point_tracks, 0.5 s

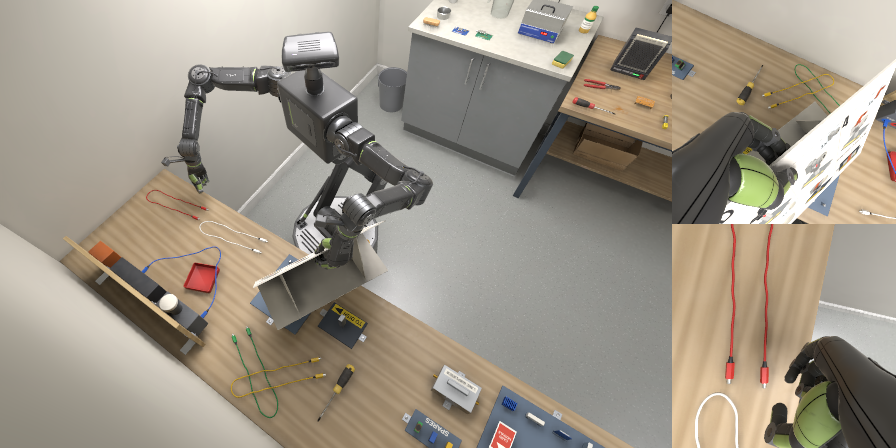R -585 -131 1621, 28 92 27, -44 -13 89, 14, tips 18 27 107, 17 68 108, 6 43 74, -10 40 66, -21 40 59. L -50 86 1082, -56 9 83, -11 -99 3, 0, tips 18 -43 121, 23 -57 124, 5 -53 122, -10 -44 56, -22 -42 51. Base. Camera 1364, -5 -53 -85
0: (189.3, 166.3, 1.588)
1: (200.6, 193.1, 1.606)
2: (199.7, 192.7, 1.635)
3: (0.018, 0.027, 0.107)
4: (0.017, 0.068, 0.108)
5: (0.006, 0.043, 0.074)
6: (-0.010, 0.040, 0.066)
7: (-0.021, 0.040, 0.059)
10: (341.4, 251.8, 0.983)
11: (317.4, 249.3, 1.083)
12: (318.1, 256.2, 1.082)
13: (0.018, -0.043, 0.121)
14: (0.023, -0.057, 0.124)
15: (0.005, -0.053, 0.122)
16: (-0.010, -0.044, 0.056)
17: (-0.022, -0.042, 0.051)
base: (0.000, 0.000, 0.000)

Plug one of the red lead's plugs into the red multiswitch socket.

0: (188.1, 166.1, 1.583)
1: (200.2, 192.7, 1.603)
2: (199.0, 192.3, 1.633)
3: (0.018, 0.026, 0.107)
5: (0.006, 0.043, 0.073)
6: (-0.010, 0.040, 0.065)
7: (-0.022, 0.040, 0.059)
10: (342.0, 251.3, 0.983)
11: (317.9, 248.7, 1.082)
12: (318.6, 255.6, 1.082)
13: (0.020, -0.088, 0.085)
14: (0.019, -0.036, 0.113)
15: (0.004, -0.033, 0.108)
17: (-0.021, -0.041, 0.052)
base: (-0.001, 0.000, 0.000)
